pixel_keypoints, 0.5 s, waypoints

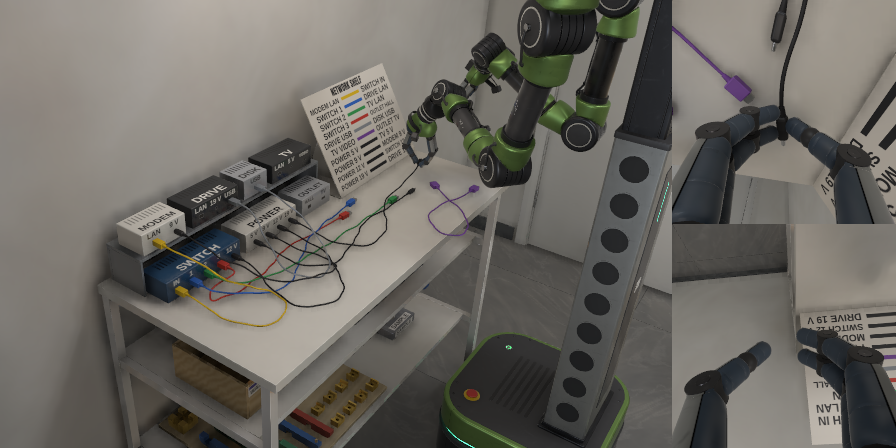R 385 -379 2198, -39 63 68, -58 41 -71, 25, tips 0 -21 146, 12 20 146, -12 21 147. L 247 -191 2109, 0 82 58, -89 -26 37, 5, tips 0 10 144, 12 -12 146, -12 -12 146. Base. Camera 1764, 3 -86 -51

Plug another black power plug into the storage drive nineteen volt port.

R642272500625313501618321498t500500500i500501500m500500500 L589340489583395488588396491t500489495i500510496m500510496 B500500500
